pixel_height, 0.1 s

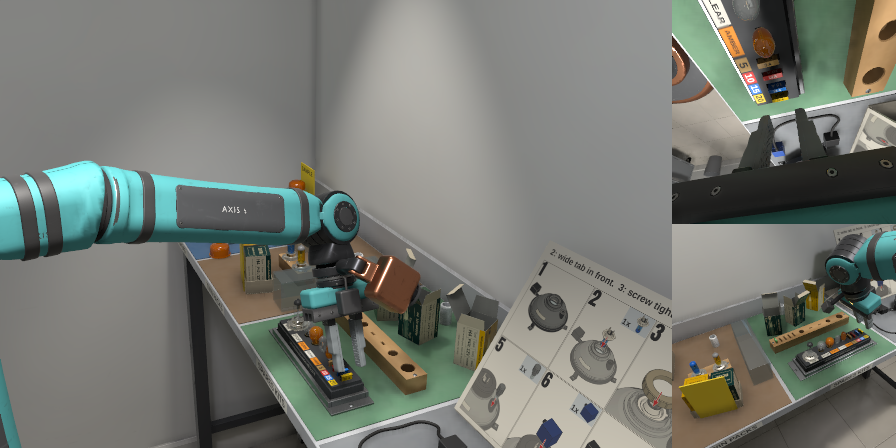R 30 563 864, 18 91 -37, 90 0 43, 26. Camera 636, 1 36 93, 100 -2 0

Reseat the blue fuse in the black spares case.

R349360075498500500500
